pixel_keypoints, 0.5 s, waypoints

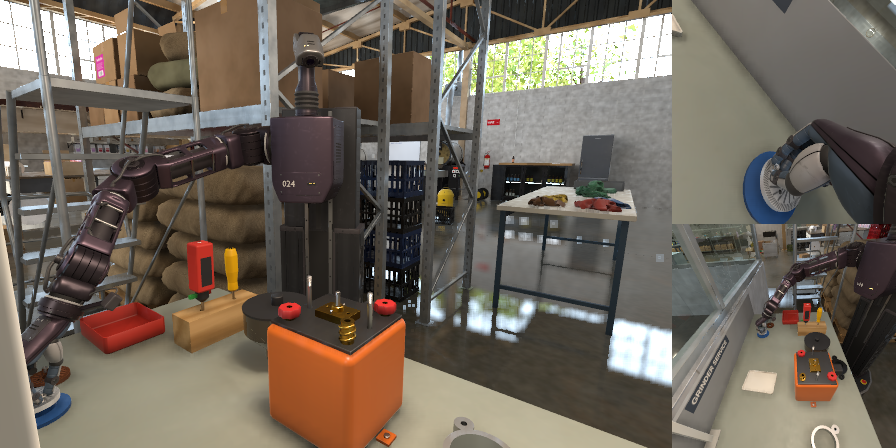R -466 266 570, 0 98 19, -41 17 -90, 4, tips 12 29 104, 20 46 106, 5 45 104, -8 34 53, -18 33 48. Base. Camera 409, 0 -98 -18

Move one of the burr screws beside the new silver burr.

R193645500219740511192761488t500495500i500509499m500508500r500500500l500500501 B500500500
